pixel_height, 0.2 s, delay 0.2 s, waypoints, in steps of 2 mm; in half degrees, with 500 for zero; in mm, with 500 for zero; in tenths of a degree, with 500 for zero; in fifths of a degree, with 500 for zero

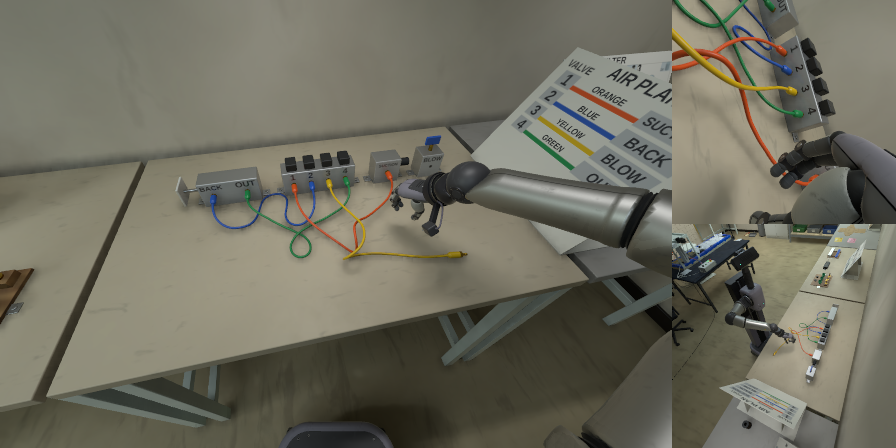R 167 453 439, 12 97 20, -68 -6 73, 32, tips 13 17 104, 20 62 105, 5 62 105, -8 33 56. Base. Head 0 49. Camera 1386, 0 75 66, 100 0 0

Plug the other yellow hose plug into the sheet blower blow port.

R425219464497534503499t500500500i500500500m501501499r500500500 B500500500 E500500
